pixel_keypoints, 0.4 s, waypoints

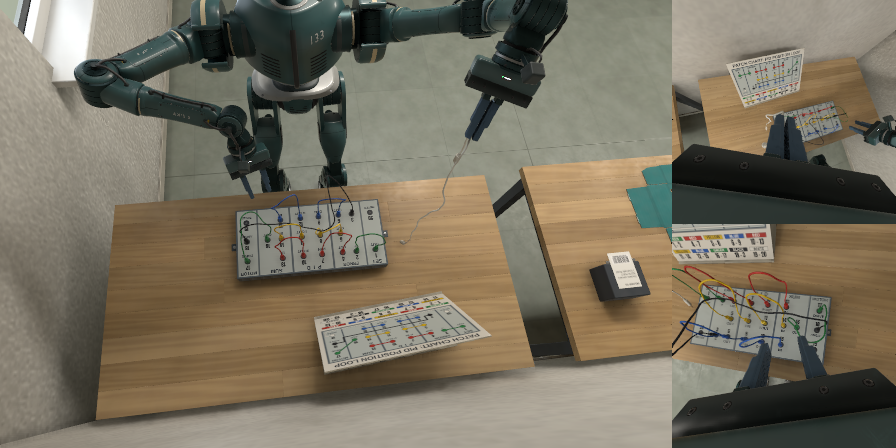R -209 -92 1056, 17 72 67, -90 40 -20, 38. L 255 -170 717, -29 78 56, -93 -36 2, 3. Base. Camera 1243, 4 -34 -94

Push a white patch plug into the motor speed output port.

R408393500 L663146432612247434627259432 B500500500
